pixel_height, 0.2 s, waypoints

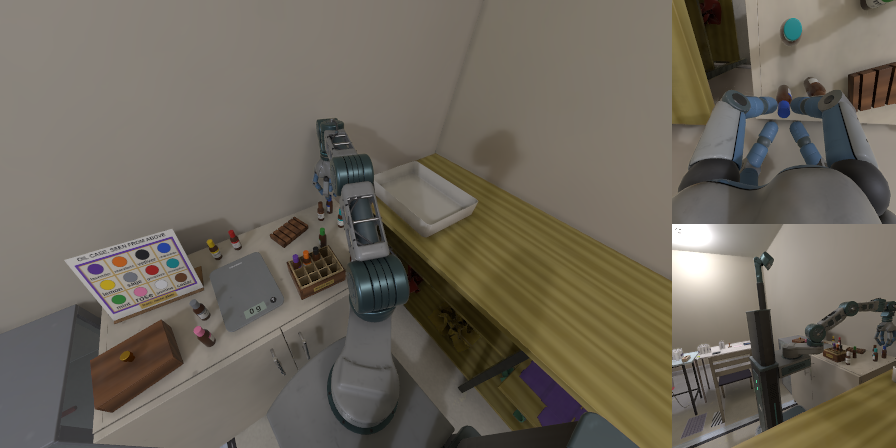R -28 600 780, 0 100 0, -99 0 17, 32, tips 0 -25 158, 25 0 157, 0 25 157, -25 0 157. Base. Camera 710, 0 71 70, 100 0 0

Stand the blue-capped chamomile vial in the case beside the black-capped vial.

R328194095500500500491t500505500i496500500m500495500r505500500 B500500500
